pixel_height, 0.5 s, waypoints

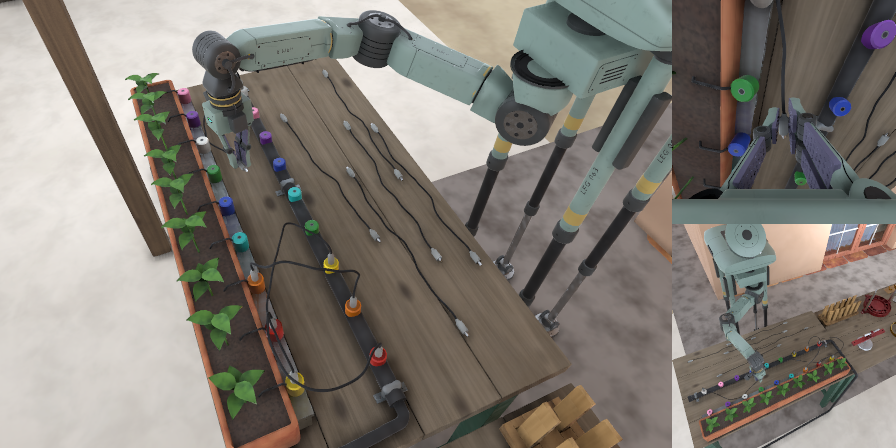R -216 734 783, 1 100 -5, 79 2 62, 11. Base. Camera 841, 0 78 63, 100 0 0

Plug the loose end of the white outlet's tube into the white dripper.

R232149121492386529489 B500500500
